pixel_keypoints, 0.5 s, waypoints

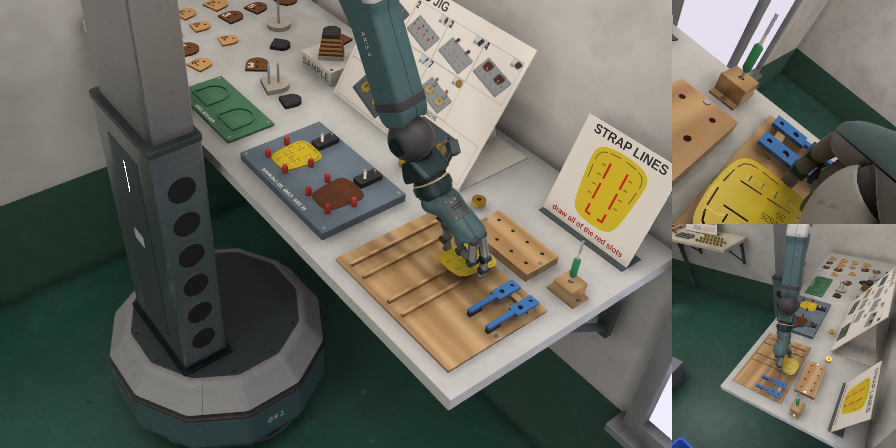R 220 60 1372, 10 70 71, 59 53 -61, 46, tips 15 5 125, 15 87 125, 6 44 72. Base. Camera 1823, 2 -74 -67

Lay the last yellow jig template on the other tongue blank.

R624463495611525495635553497t500502499i500498500m500500500 B500500500
